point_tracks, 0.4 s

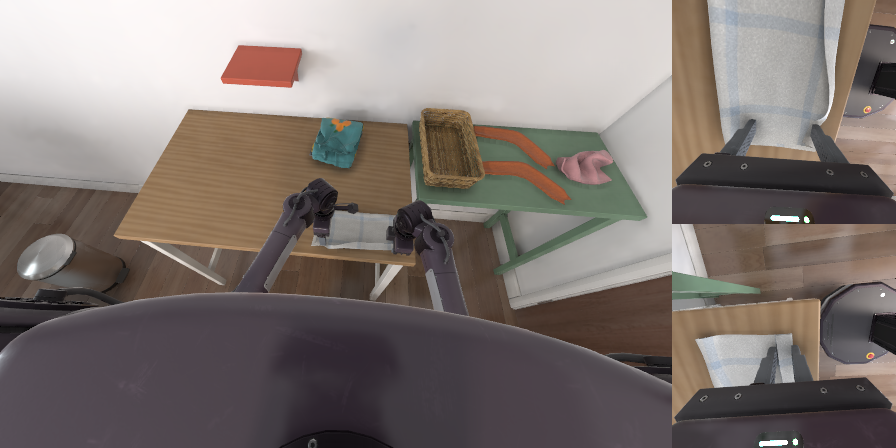R 193 71 770, 0 42 91, -10 90 -42, 20. L -38 22 796, 0 47 88, -10 88 -47, 78. Base. Camera 728, 0 -47 -88
0: (404.0, 230.1, 0.662)
1: (394.3, 239.0, 0.779)
2: (394.4, 250.7, 0.762)
10: (322.2, 211.2, 0.691)
11: (321.9, 243.0, 0.773)
12: (325.5, 217.0, 0.819)
base: (0.000, 0.000, 0.000)

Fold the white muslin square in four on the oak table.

0: (404.0, 233.9, 0.660)
1: (394.3, 243.7, 0.775)
2: (394.3, 251.3, 0.765)
10: (321.8, 213.7, 0.691)
11: (321.2, 247.4, 0.769)
12: (325.4, 218.0, 0.823)
